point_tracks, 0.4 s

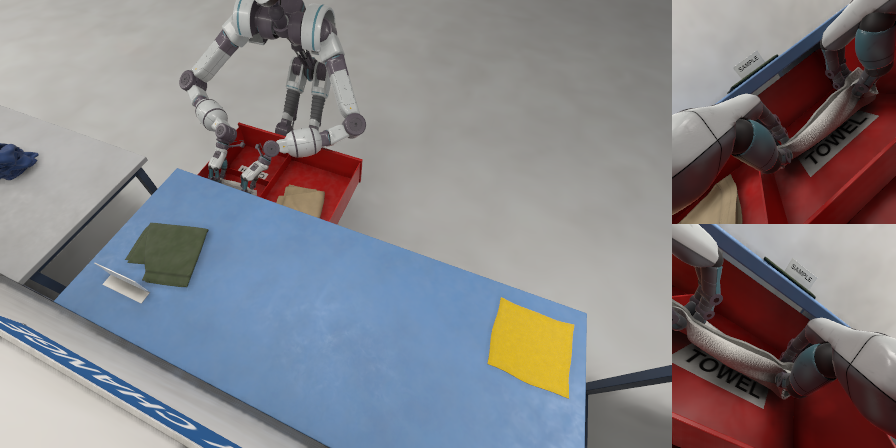R -627 -238 1758, -12 76 64, -37 56 -74, 3, tips 24 50 151, 31 74 155, 6 73 154. L -455 -180 1719, -19 73 66, 60 -45 66, 5, tips 23 -50 152, 30 -75 155, 6 -77 154. Base. Camera 2011, -2 -54 -84
0: (216.7, 159.4, 1.681)
1: (220.6, 178.1, 1.766)
2: (217.9, 180.0, 1.749)
3: (0.024, 0.050, 0.151)
4: (0.031, 0.074, 0.155)
5: (0.006, 0.073, 0.154)
10: (249.5, 170.1, 1.639)
11: (251.1, 188.1, 1.727)
12: (247.3, 189.9, 1.710)
13: (0.023, -0.050, 0.152)
14: (0.030, -0.075, 0.155)
15: (0.006, -0.077, 0.154)
base: (0.000, 0.000, 0.000)

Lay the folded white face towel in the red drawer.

0: (218.1, 161.8, 1.699)
1: (223.1, 179.0, 1.791)
2: (220.9, 181.0, 1.777)
3: (0.025, 0.071, 0.143)
4: (0.029, 0.056, 0.148)
5: (0.006, 0.065, 0.150)
10: (250.1, 172.3, 1.657)
11: (253.0, 189.0, 1.750)
12: (250.1, 190.7, 1.739)
13: (0.024, -0.071, 0.143)
14: (0.029, -0.056, 0.148)
15: (0.006, -0.070, 0.151)
